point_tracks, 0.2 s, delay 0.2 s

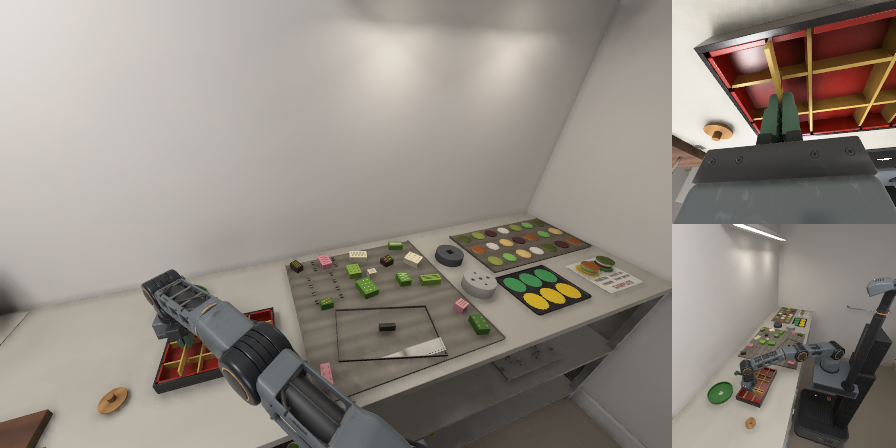R -411 320 696, 1 88 48, 96 -13 23, 3. Base. Head -18 31. Camera 691, 0 -86 -51
0: (172.5, 307.6, 0.639)
1: (181.6, 339.8, 0.694)
2: (190.6, 337.8, 0.699)
base: (0.000, 0.000, 0.000)
head: (-0.318, 0.540)

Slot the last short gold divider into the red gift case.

0: (173.3, 309.3, 0.641)
1: (182.8, 340.5, 0.698)
2: (190.7, 338.8, 0.702)
